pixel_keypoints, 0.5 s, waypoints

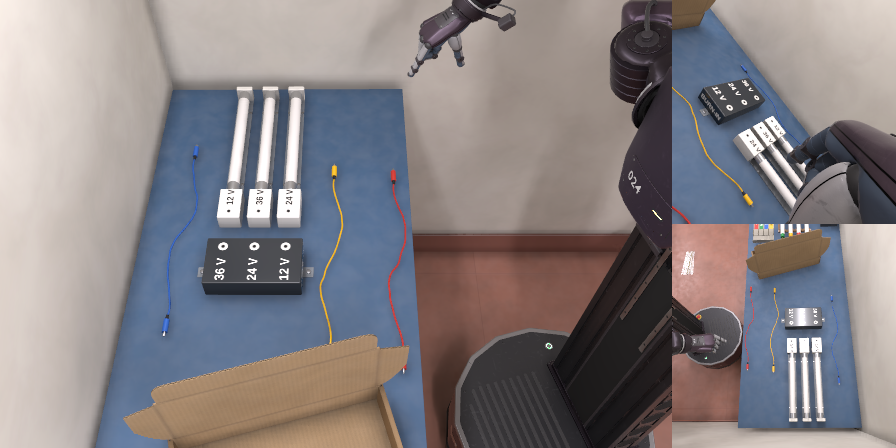R 187 -294 1266, 1 58 81, -96 22 -15, 60, tips 13 -11 103, 13 88 104, 5 37 62, -8 34 56, -18 32 50. Base. Camera 1211, -1 -58 -81

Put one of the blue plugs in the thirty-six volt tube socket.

R602187502614260501577271502t500500500i500501500m500500500r500500500l500500500 B585439435
